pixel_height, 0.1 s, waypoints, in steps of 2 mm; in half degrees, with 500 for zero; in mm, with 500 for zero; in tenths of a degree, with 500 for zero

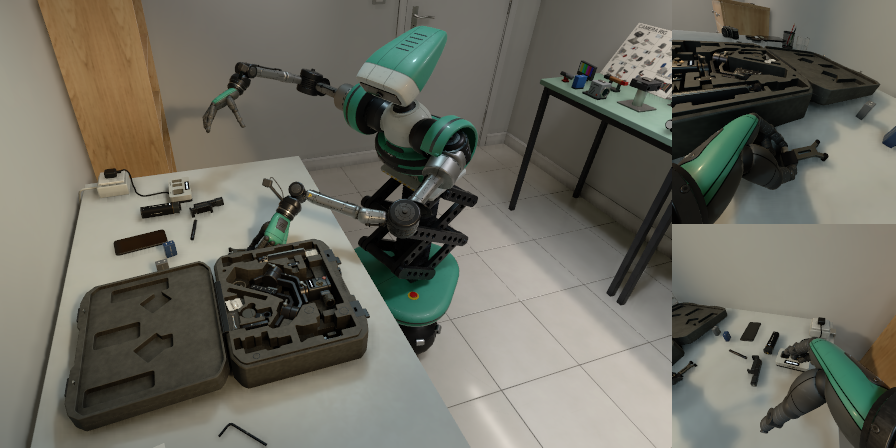R -369 644 1463, 19 80 -57, -96 1 -30, 96, tips 15 -12 123, 21 106 124, 4 106 125, -13 107 122, -28 104 102. L -231 861 1056, -69 72 -8, -12 0 99, 15, tips 15 -26 125, 15 -69 126, 6 -43 74, -10 -40 66, -22 -39 60. Base. Camera 1615, 1 58 81, 100 -2 0

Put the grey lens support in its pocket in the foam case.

R224125486499500501500 L252249377499499501486t502477491i504525490m500500497r500500497l501500497 B500500500
